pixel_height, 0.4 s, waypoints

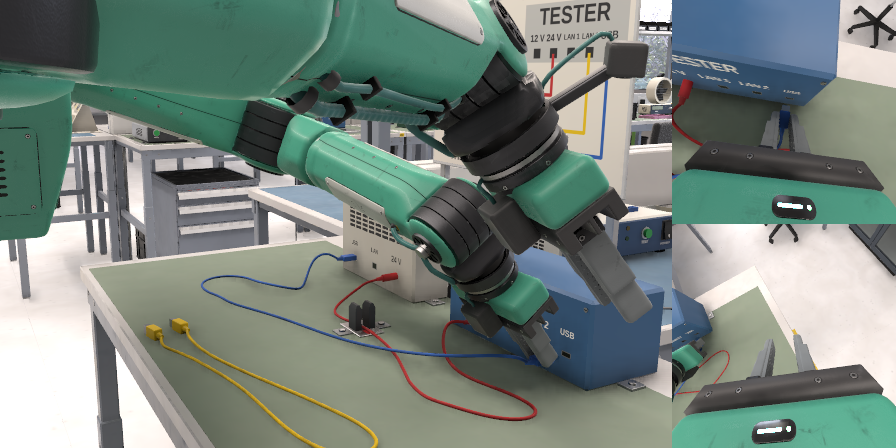R 205 162 519, 60 79 8, 13 1 -99, 28. L 233 322 810, 54 79 29, 46 1 -89, 15. Base. Camera 368, 0 21 98, 100 0 0

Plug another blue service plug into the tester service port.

R616293206 L540349047499500501485 B500500500
